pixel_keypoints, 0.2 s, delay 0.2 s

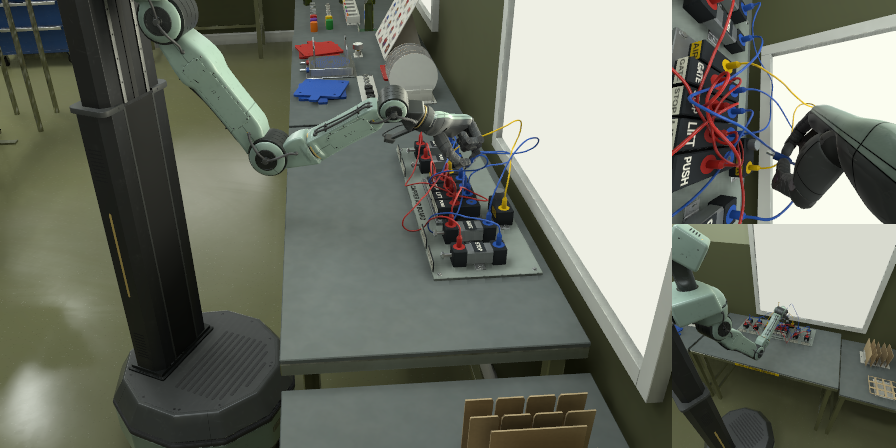R 344 -151 1689, 58 82 0, 68 -48 55, 0, tips 23 43 128, 25 66 130, 8 54 76, -13 51 68. Base. Camera 906, -4 -86 -51

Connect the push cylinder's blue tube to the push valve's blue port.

R614388522640446515645442514t502515492i503486492m500500500r500500501 B500500500
